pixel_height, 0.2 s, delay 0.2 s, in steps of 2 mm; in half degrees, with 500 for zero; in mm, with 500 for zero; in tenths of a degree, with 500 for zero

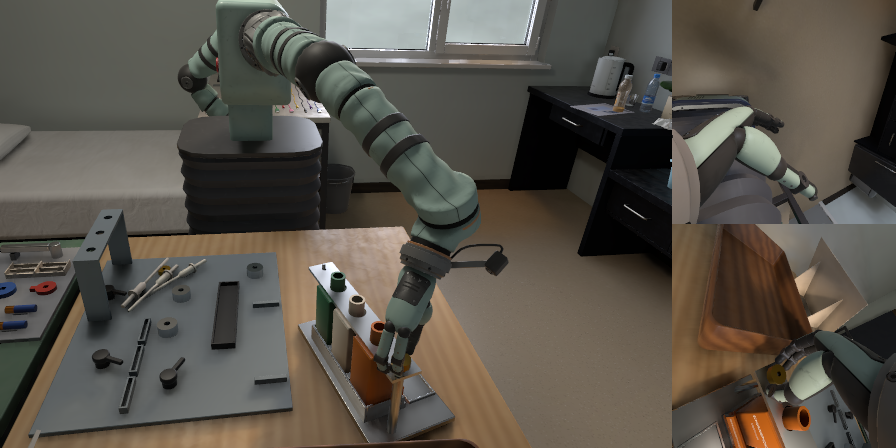R 104 441 463, 0 100 1, -60 1 -80, 30, tips 11 18 104, 20 59 105, 5 60 105. L -77 657 1530, 90 10 -43, -3 -96 -27, 81, tips 13 10 103, 18 -89 104, 3 -90 105. Base. Camera 1469, 2 47 88, 100 -4 0

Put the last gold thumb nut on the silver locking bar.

R402352518500500500501t502500501i500501500m500500500 L304179406500500500500 B500500500
